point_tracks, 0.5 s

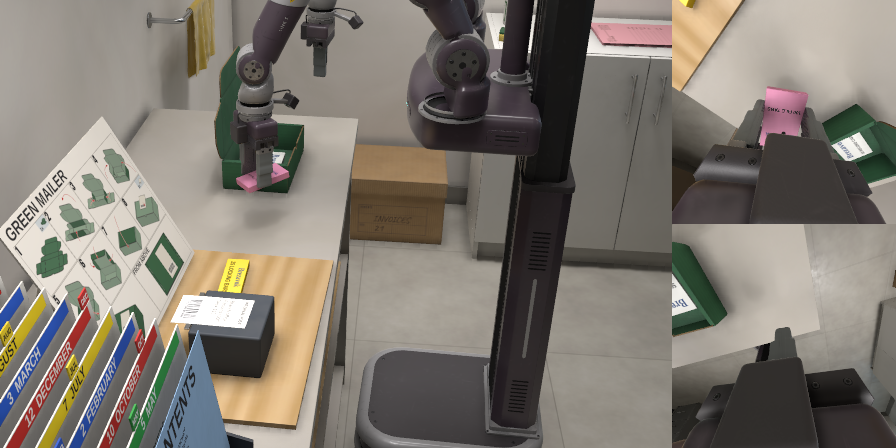R -39 -367 2205, -3 88 48, 20 -46 86, 0. L -155 -97 1789, -2 88 48, -53 -42 74, 54. Base. Camera 881, 2 -88 -48
0: (320.2, 21.0, 2.147)
1: (318.1, 71.4, 2.196)
2: (319.8, 68.7, 2.213)
10: (254.2, 115.9, 1.732)
11: (246.6, 166.4, 1.817)
12: (264.3, 180.6, 1.762)
base: (0.000, 0.000, 0.000)

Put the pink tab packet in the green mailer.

0: (320.0, 21.0, 2.146)
1: (317.9, 71.5, 2.195)
2: (319.7, 68.8, 2.212)
10: (259.8, 105.9, 1.766)
11: (253.0, 155.8, 1.851)
12: (266.2, 169.7, 1.796)
